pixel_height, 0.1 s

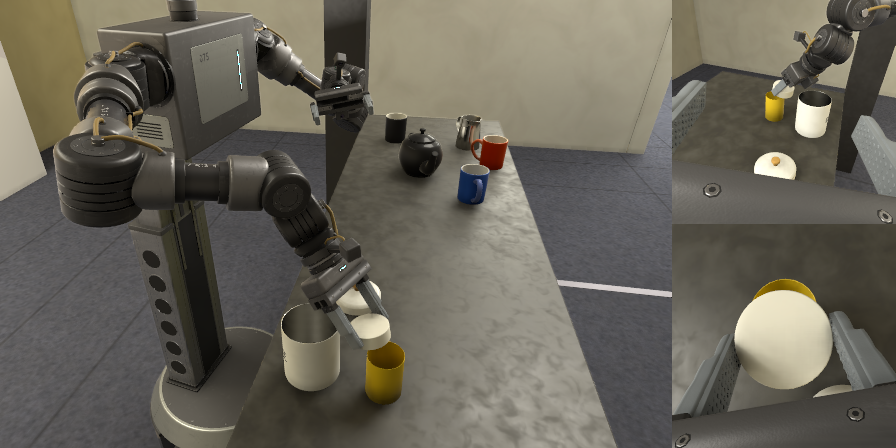R 51 526 558, 53 77 -37, -59 1 -81, 66. L 17 317 1017, 10 7 -99, -98 17 -9, 110. Camera 651, 0 51 86, 100 0 0

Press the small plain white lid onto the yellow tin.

R367326126500501500484 L343113334
